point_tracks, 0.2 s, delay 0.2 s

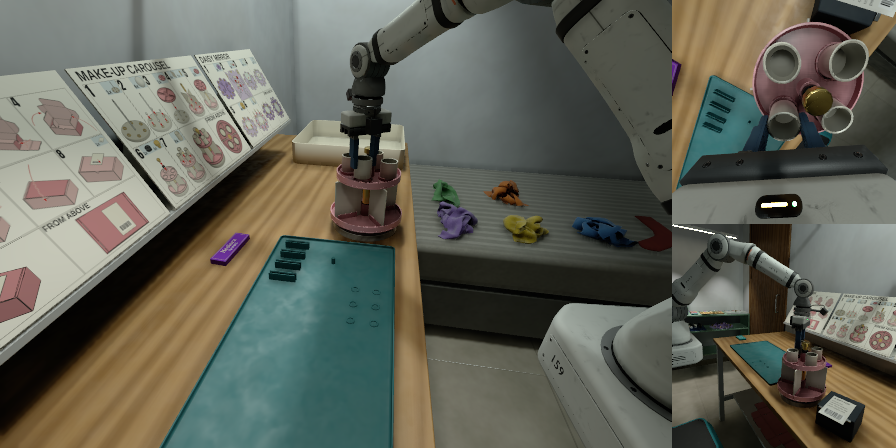R 67 -152 827, -2 87 50, 90 -20 39, 42. Camera 483, 2 -87 -50
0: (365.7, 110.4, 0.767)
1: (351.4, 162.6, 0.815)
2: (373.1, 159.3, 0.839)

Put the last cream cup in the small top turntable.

0: (365.9, 111.6, 0.767)
1: (353.3, 163.5, 0.816)
2: (371.6, 160.7, 0.837)
